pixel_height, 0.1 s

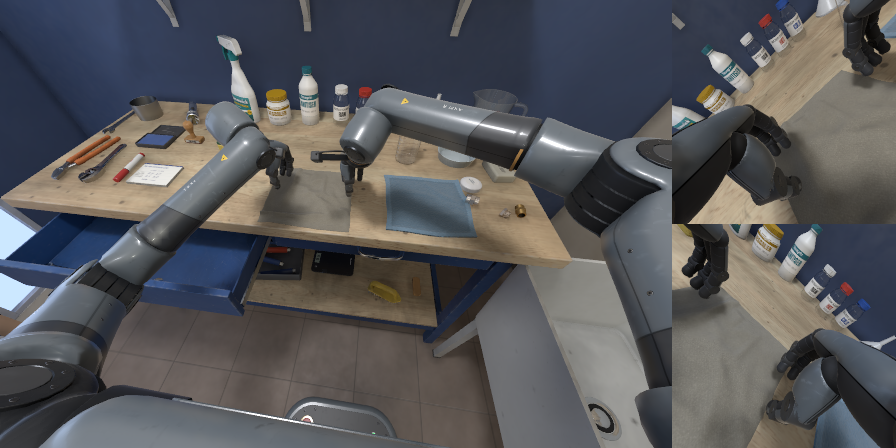R 33 424 505, 0 100 0, -1 0 100, 39, tips 17 19 123, 26 75 125, 6 75 124, -15 75 121. L -149 424 534, 0 100 0, -28 0 -96, 39, tips 17 -19 123, 26 -75 124, 6 -75 124, -15 -75 121. Camera 627, 0 76 65, 100 0 0

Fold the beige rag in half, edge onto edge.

R345188193500499500501t500500500i500500500m500500500r500500500 L278181194500499500501t500501500i500500500m500500500r500500500
